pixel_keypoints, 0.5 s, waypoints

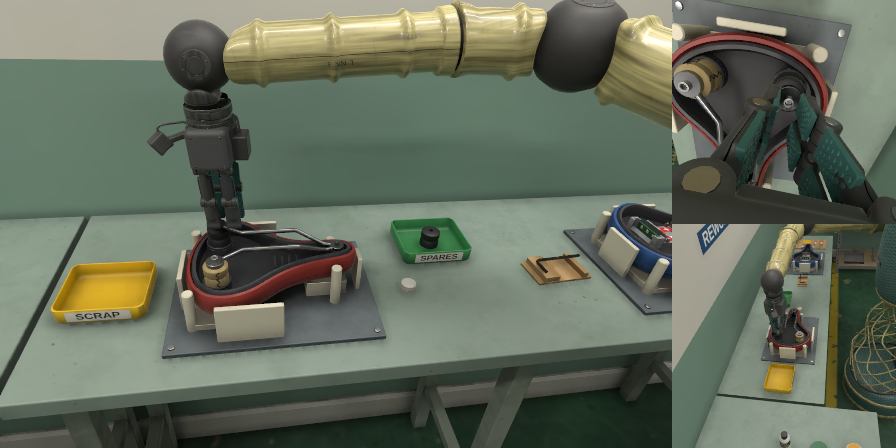R -171 -18 702, 0 84 55, -2 -55 84, 19. Camera 511, 5 -83 -56

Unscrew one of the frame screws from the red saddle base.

R374373494372491496395481477
